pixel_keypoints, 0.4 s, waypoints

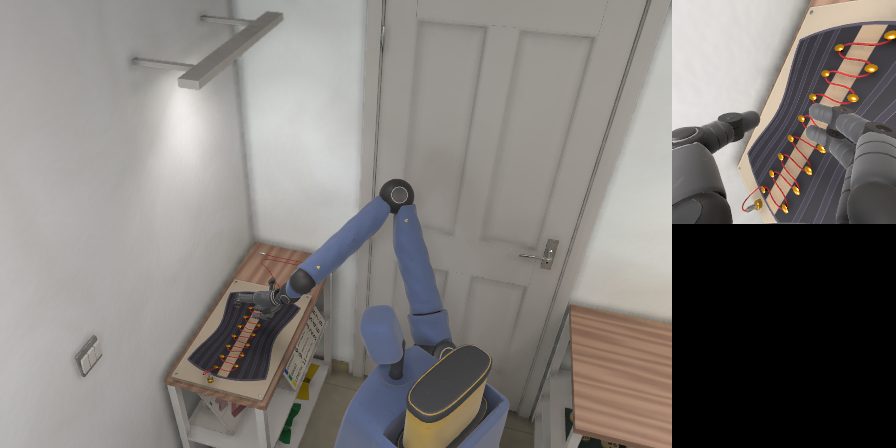R -334 317 2172, -67 30 68, 73 43 54, 60, tips 0 -42 167, 15 41 169, -15 40 169. Base. Camera 1678, 1 -80 -59

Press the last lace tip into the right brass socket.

R430582534408586544425608530t500501500i500500500m500500501 B500500500
